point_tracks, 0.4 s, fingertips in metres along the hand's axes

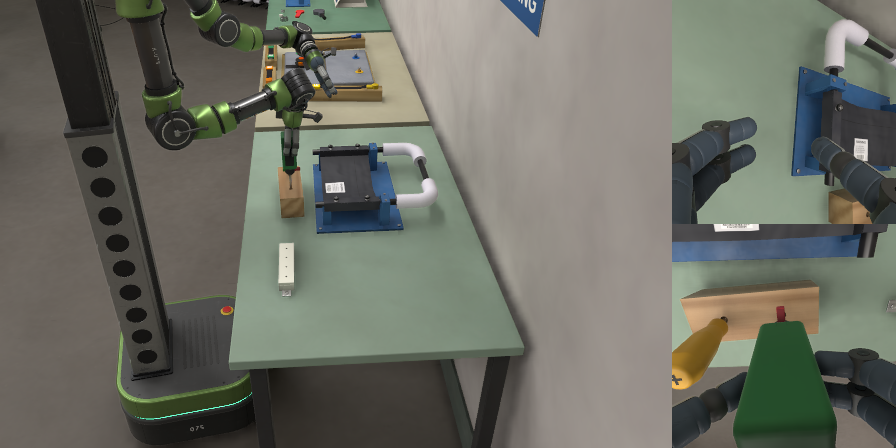R -137 -214 1791, -13 83 55, 12 56 -82, 36, tips 0 -26 128, 12 27 130, -12 26 130. L -15 -459 2124, 49 86 13, 5 12 -99, 41, tips 0 30 145, 12 -29 146, -12 -29 146. Base. Camera 1049, -1 -82 -57
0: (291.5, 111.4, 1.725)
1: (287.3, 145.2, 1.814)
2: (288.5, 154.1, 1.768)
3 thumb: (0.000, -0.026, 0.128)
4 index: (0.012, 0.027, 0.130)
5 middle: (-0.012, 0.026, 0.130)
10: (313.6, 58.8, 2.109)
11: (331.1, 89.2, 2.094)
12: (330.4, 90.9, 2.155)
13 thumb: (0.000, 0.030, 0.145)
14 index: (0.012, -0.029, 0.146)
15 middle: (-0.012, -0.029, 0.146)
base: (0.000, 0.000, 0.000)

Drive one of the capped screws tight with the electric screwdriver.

0: (292.9, 88.3, 1.682)
1: (289.0, 125.0, 1.765)
2: (289.2, 131.4, 1.732)
3 thumb: (0.000, -0.007, 0.117)
4 index: (0.012, 0.009, 0.123)
5 middle: (-0.012, 0.010, 0.123)
10: (313.6, 58.9, 2.109)
11: (331.1, 89.2, 2.094)
12: (330.4, 90.9, 2.155)
